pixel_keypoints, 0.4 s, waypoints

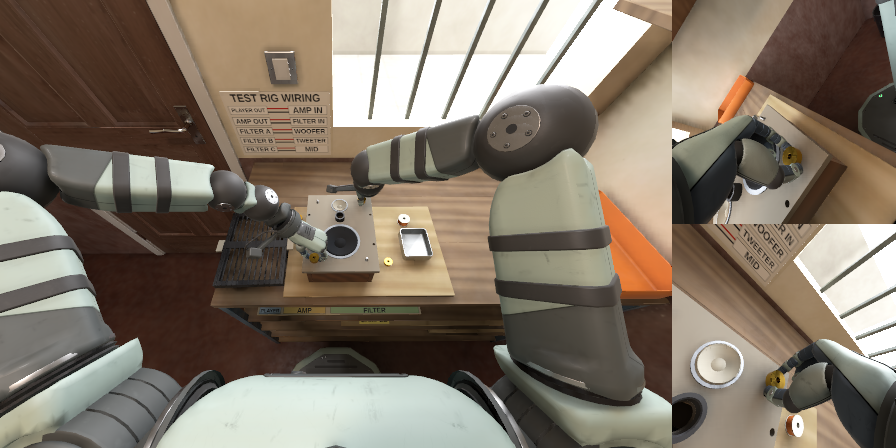R 79 -76 676, 0 57 82, 22 -80 56, 10, tips 14 23 104, 13 55 105, 6 37 57, -8 34 51. L -55 84 564, -1 57 82, -99 -14 9, 10, tips 12 -23 104, 14 -55 105, 5 -37 57, -8 -34 51. Base. Head 0 55. Camera 637, 0 -57 -82

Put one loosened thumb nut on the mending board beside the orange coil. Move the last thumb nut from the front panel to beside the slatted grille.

R529415499527464506523458495t500512497i502488496m500500497r500500497 L473510502474552492480546509t502488496i501514496m500500497r500499497 B500500500
